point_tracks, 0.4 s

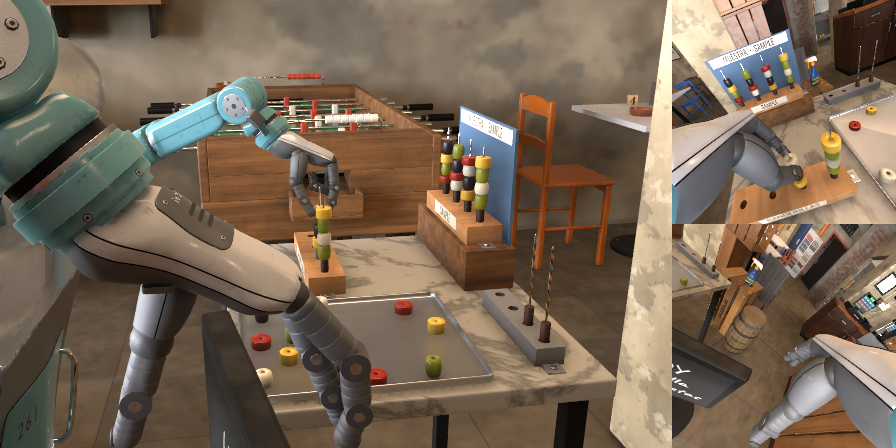R -54 107 370, 1 95 31, 100 -4 9, 96, tips 15 -12 123, 21 106 124, 4 106 125. L -27 -26 1138, 13 99 -5, -94 11 -31, 6, tips 17 -31 124, 16 -59 125, 7 -45 63. Base. Camera 447, -1 -95 -31
0: (222.7, 209.0, 0.333)
1: (127.4, 426.0, 0.365)
2: (341.6, 412.8, 0.375)
3: (0.015, -0.012, 0.123)
4: (0.021, 0.106, 0.124)
5: (0.004, 0.106, 0.125)
10: (309.7, 137.0, 1.144)
11: (311.6, 208.1, 1.134)
12: (326.6, 206.4, 1.142)
13: (0.017, -0.031, 0.124)
14: (0.016, -0.059, 0.125)
15: (0.007, -0.045, 0.063)
base: (0.000, 0.000, 0.000)

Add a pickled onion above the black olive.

0: (223.3, 208.3, 0.333)
1: (128.0, 425.2, 0.366)
2: (342.0, 412.1, 0.375)
10: (309.9, 144.7, 1.148)
11: (313.4, 215.5, 1.139)
12: (324.7, 214.2, 1.145)
13: (0.018, -0.044, 0.120)
14: (0.018, -0.047, 0.121)
15: (0.007, -0.045, 0.062)
